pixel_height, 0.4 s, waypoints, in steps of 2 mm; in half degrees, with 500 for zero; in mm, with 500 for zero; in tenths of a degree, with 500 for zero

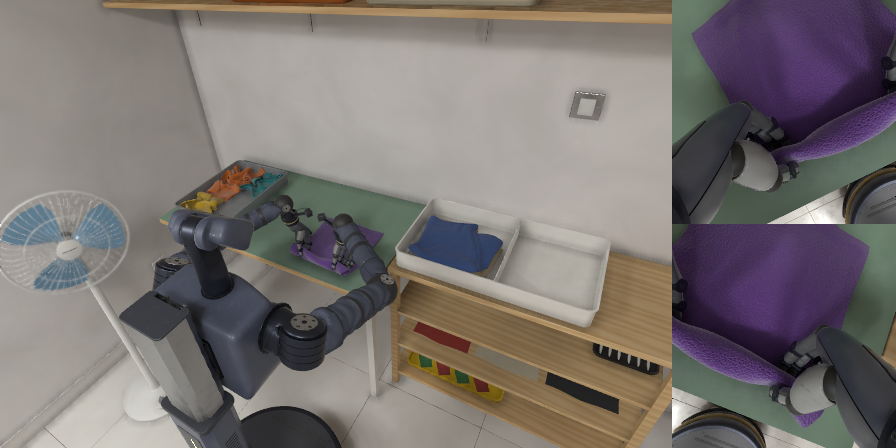R -98 1086 1185, -43 86 -28, 49 48 73, 12, tips 16 33 125, 21 59 125, 4 60 125, -12 55 122, -28 56 109. L -229 1087 1274, -9 86 -50, -49 -48 -73, 14, tips 16 -32 125, 21 -61 126, 4 -61 126, -13 -56 122, -27 -58 109. Base. Camera 1880, -6 60 80, 100 9 0

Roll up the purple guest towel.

R337262399482501513496t500502499i500499500m500499500r500498499l501499500 L304249398482499512497t500499499i500501499m500501499r500501500l500501500 B500500500
